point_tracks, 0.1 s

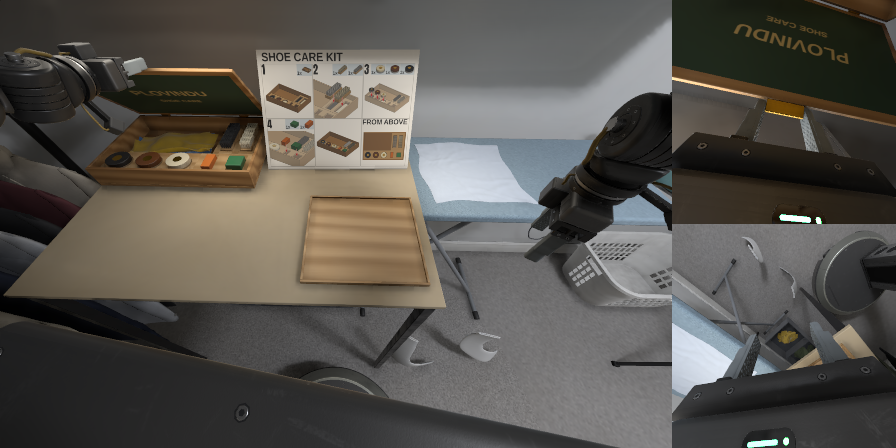R 362 26 434, 0 61 79, -56 65 -51, 70. L -446 -340 515, 3 -68 74, -100 -2 2, 50. Base. Head 10 52. Camera 1379, 0 -62 -79
0: (593.2, 189.0, 0.339)
1: (540.1, 221.2, 0.457)
2: (533.3, 255.7, 0.411)
10: (79.5, 76.2, 0.426)
11: (108.9, 63.1, 0.515)
12: (141.2, 63.4, 0.514)
base: (0.000, 0.000, 0.000)
head: (0.176, 0.907)

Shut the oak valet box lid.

0: (594.0, 189.4, 0.339)
1: (540.6, 221.5, 0.456)
2: (533.8, 256.1, 0.410)
10: (78.3, 100.2, 0.425)
11: (114.7, 90.7, 0.524)
12: (141.0, 90.9, 0.522)
base: (0.000, 0.000, 0.001)
